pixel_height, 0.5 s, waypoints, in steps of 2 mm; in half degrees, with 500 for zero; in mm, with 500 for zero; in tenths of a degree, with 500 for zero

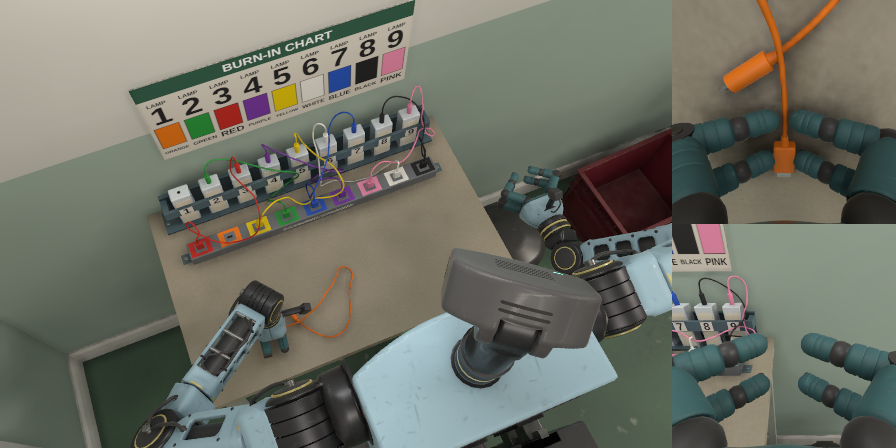R 374 1147 638, -37 9 93, 93 0 37, 22, tips 19 -19 109, 19 20 109, -19 19 109, -19 -19 109. L -155 1333 341, 0 100 0, 24 0 -97, 6, tips 19 11 108, 19 -12 109, -19 -15 108, -19 15 108. Base. Camera 2125, -1 91 41, 100 1 0

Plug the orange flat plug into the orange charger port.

R516171489500501501501t500499500i500501500m500500500r500500500 L272331394499501500494t500491501i500509501m500498501r500501501
